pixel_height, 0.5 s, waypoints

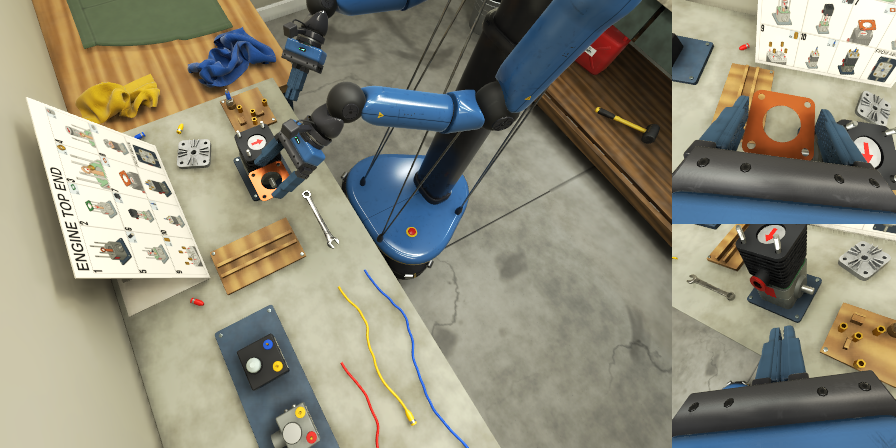R -88 725 672, -33 64 -69, -90 0 44, 4. L -117 680 404, -70 61 -38, -48 1 88, 80. Base. Camera 853, 3 92 40, 100 -3 0

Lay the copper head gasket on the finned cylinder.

R291094128500500500503 L274166187500500500497 B500500500
